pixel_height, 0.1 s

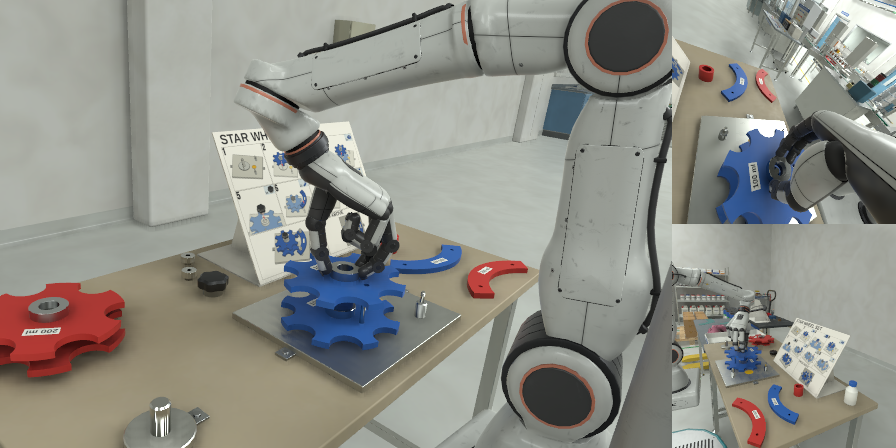R 46 332 768, -1 100 3, 98 0 20, 39, tips 21 37 177, 33 97 178, 8 96 178, -15 61 79, -31 59 72. Base. Camera 447, 3 33 94, 100 -10 0

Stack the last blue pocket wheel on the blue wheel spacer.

R342271101500500500485t502528492i498485496m500487495r500500500l501500500 B500500500
